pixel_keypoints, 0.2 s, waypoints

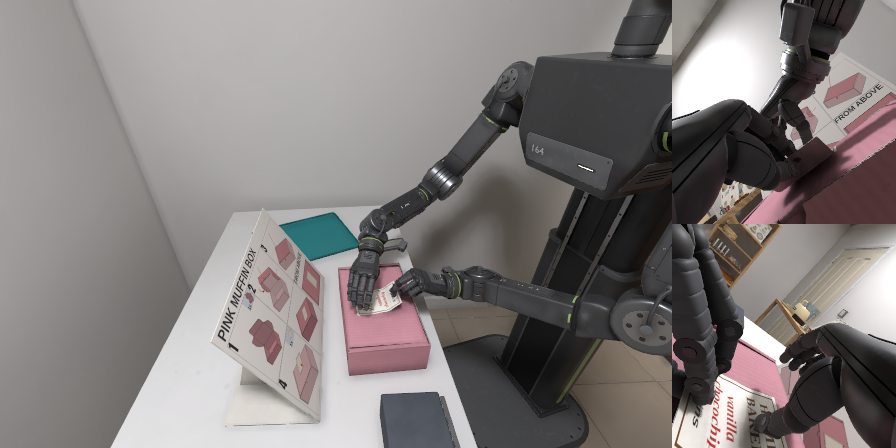R 74 182 722, -10 99 7, -26 4 -97, 57, tips 12 5 105, 18 75 105, 3 75 105, -11 75 102, -23 76 91. L 145 167 750, -81 52 25, 58 67 48, 0, tips 12 -33 104, 19 -41 105, 4 -42 104, -9 -36 47, -18 -35 42. Base. Camera 661, -4 -84 -54

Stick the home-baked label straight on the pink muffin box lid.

R544536498540603502535618492t501499500i500500500m500500500r500500500 L601564501t502485494i498509496m500507496r500501500l500500500 B500500500
